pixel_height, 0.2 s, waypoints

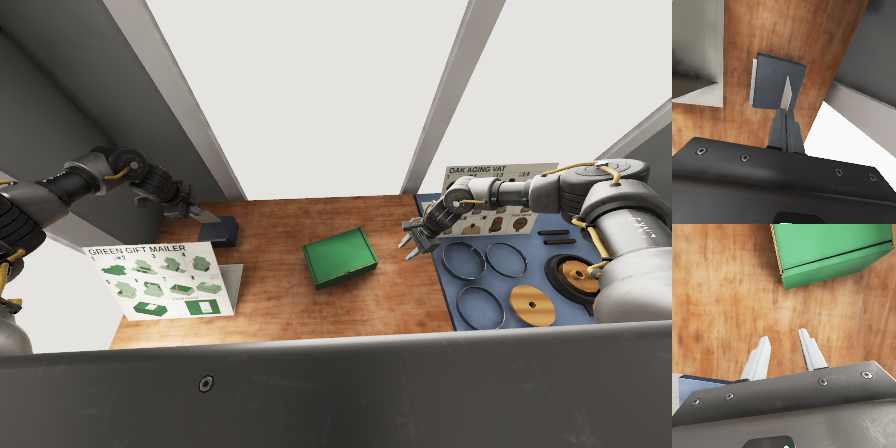R 248 729 355, -32 94 -12, -36 0 93, 40. L -479 638 459, -2 97 24, -8 -24 97, 0. Base. Camera 849, 0 84 54, 100 0 0

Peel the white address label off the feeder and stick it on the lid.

R405250122500500500500 L195211213500500500500 B468501473
